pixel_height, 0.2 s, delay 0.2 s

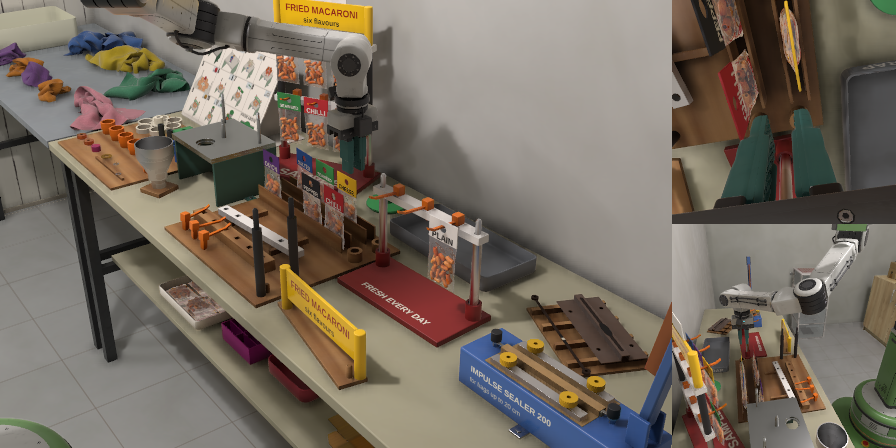R 22 698 1622, 1 100 0, 82 0 58, 18. Base. Camera 882, -1 46 89, 100 2 0

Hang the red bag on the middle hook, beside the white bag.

R341175174
